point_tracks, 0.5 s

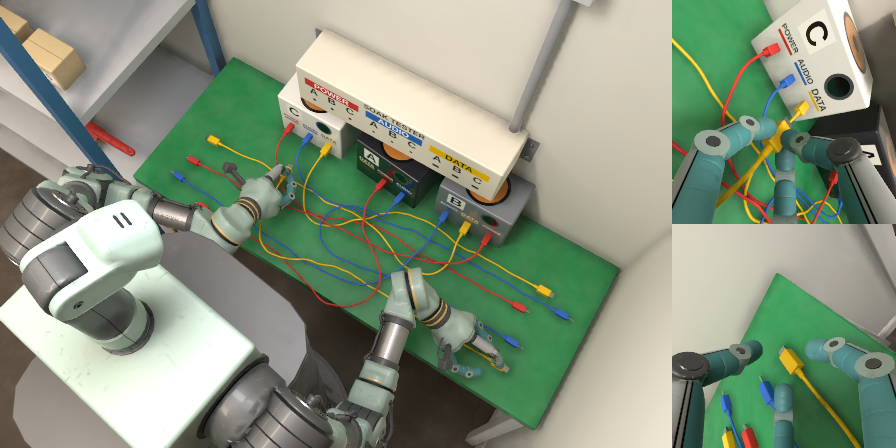R 306 274 1310, 70 63 34, -45 3 89, 44, tips 0 -30 147, 26 15 147, -26 15 146. L -111 -108 1426, 43 -51 74, 22 -74 -64, 7, tips 0 5 145, 18 -6 147, -9 -4 147. Base. Camera 1372, -3 -38 -93
0: (448.6, 325.0, 1.270)
1: (497.6, 361.8, 1.282)
2: (476.5, 356.7, 1.339)
3: (0.000, -0.030, 0.147)
4: (0.026, 0.015, 0.147)
5: (-0.026, 0.015, 0.146)
10: (256.1, 200.7, 1.337)
11: (285.5, 169.1, 1.418)
12: (283.4, 178.7, 1.435)
13: (0.000, 0.005, 0.145)
14: (0.018, -0.006, 0.147)
15: (-0.009, -0.004, 0.147)
base: (0.000, 0.000, 0.000)

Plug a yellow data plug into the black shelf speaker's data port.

0: (448.6, 325.2, 1.270)
1: (497.7, 362.0, 1.282)
2: (476.5, 356.8, 1.339)
4: (0.027, 0.015, 0.147)
10: (308.6, 206.0, 1.347)
11: (342.4, 180.0, 1.424)
12: (339.5, 186.5, 1.438)
13: (0.000, 0.001, 0.143)
14: (0.004, -0.001, 0.140)
15: (0.004, 0.001, 0.140)
